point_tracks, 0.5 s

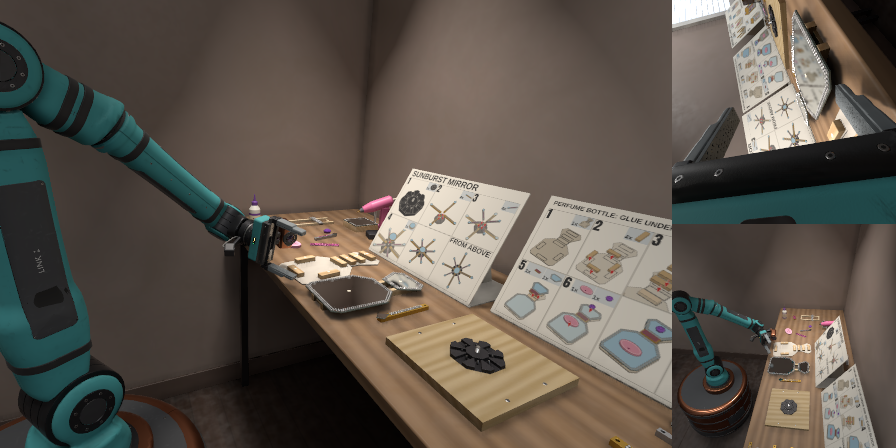R -99 73 910, 86 35 -36, -23 91 34, 109. Base. Camera 408, 6 -96 -27
0: (255.2, 235.3, 0.953)
1: (299.5, 229.2, 0.887)
2: (289.3, 276.4, 0.932)
base: (0.000, 0.000, 0.000)

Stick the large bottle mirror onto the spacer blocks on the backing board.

0: (265.8, 244.0, 0.945)
1: (311.3, 238.6, 0.880)
2: (300.4, 285.7, 0.924)
